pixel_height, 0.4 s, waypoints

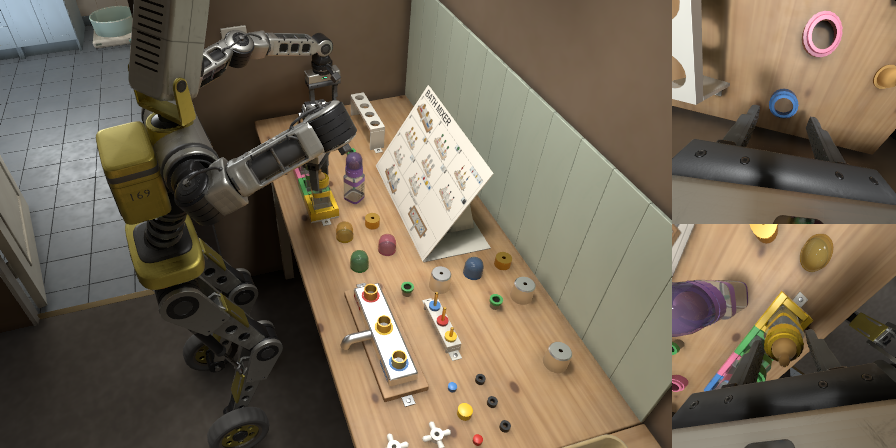R -68 955 1174, 0 100 -1, -35 0 -94, 59. L -68 1007 1651, 0 100 0, -94 0 -33, 66. Base. Camera 1076, -2 69 72, 100 3 0

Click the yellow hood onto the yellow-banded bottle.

R319178121500396501500 L323101069
